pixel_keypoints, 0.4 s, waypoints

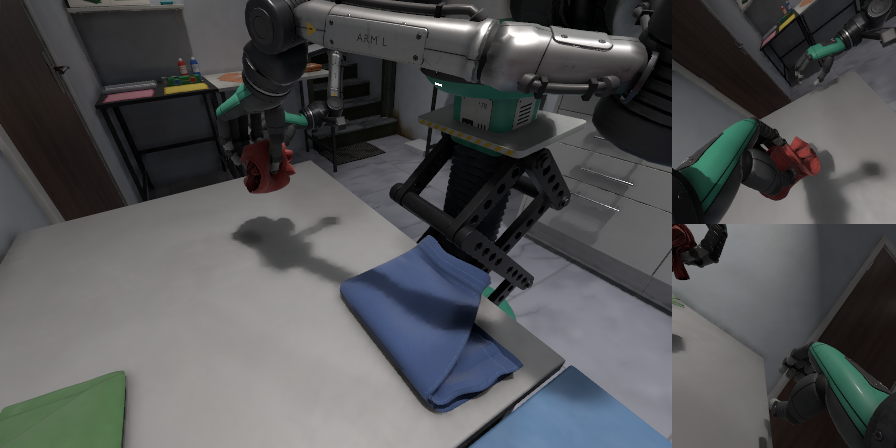R -186 -188 758, -62 78 10, -62 -40 -68, 41, tips 15 19 124, 21 74 125, 4 74 125, -13 75 122, -27 77 110. L -113 -103 490, -1 80 60, 69 44 -57, 20, tips 15 -28 125, 21 -63 126, 3 -62 126, -12 -57 122, -28 -57 109. Base. Camera 487, -5 -82 -57

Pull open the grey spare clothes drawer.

R455327499436398502414374495t500500500i500500500m500501500r500500500l500500500 L419283498435407507426399490t500497500i500502499m500501500r500501500l500500500 B444564505
